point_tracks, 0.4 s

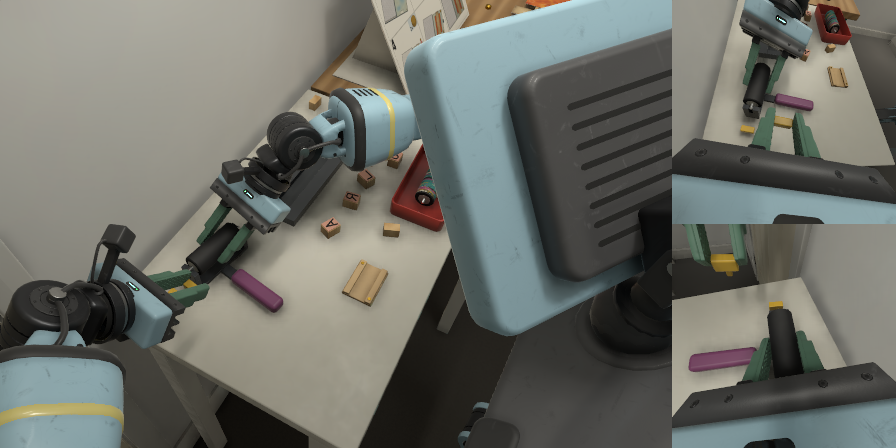R -189 35 787, -61 76 21, -76 -64 13, 35. L -197 83 677, 43 -9 90, 80 50 -34, 25. Base. Camera 705, 5 -61 -79
0: (259.0, 185.9, 0.763)
1: (227.3, 256.6, 0.784)
2: (202.0, 234.0, 0.791)
10: (115.8, 305.3, 0.569)
11: (201.0, 293.5, 0.669)
12: (177.8, 275.4, 0.684)
base: (0.000, 0.000, 0.000)

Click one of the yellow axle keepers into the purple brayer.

0: (259.8, 192.2, 0.774)
1: (220.6, 254.6, 0.798)
2: (211.5, 246.4, 0.801)
10: (115.9, 305.3, 0.569)
11: (194.5, 288.5, 0.673)
12: (184.1, 280.3, 0.680)
